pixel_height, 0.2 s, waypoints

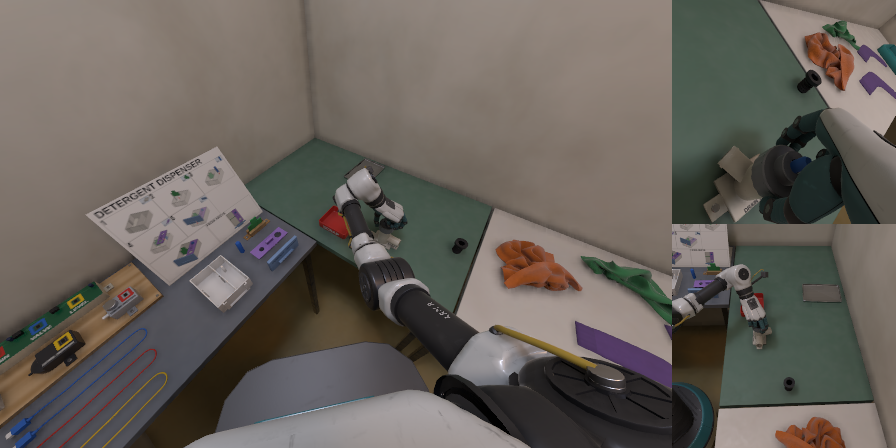R 185 623 515, 0 100 0, 100 0 -9, 53, tips 15 12 125, 24 81 126, 7 81 126, -10 40 66, -21 39 60. Base. Camera 719, 0 77 64, 100 0 0

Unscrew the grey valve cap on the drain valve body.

R386224097500503500482t500504499i500495500m500498500l501500500 B500500500
